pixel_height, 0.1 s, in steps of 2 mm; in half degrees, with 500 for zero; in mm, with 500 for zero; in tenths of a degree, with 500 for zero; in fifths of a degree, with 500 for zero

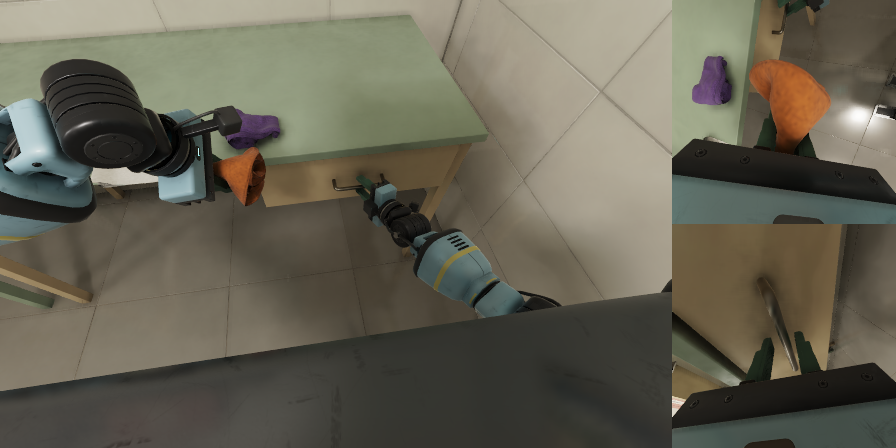R 70 599 502, -50 22 84, 2 97 -25, 30. L -182 348 304, 15 89 42, 13 41 -90, 18. Base. Head -8 58. Camera 1280, 0 85 53, 100 0 0

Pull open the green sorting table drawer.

R360184338500500500500 L225178466500501500492 E500500
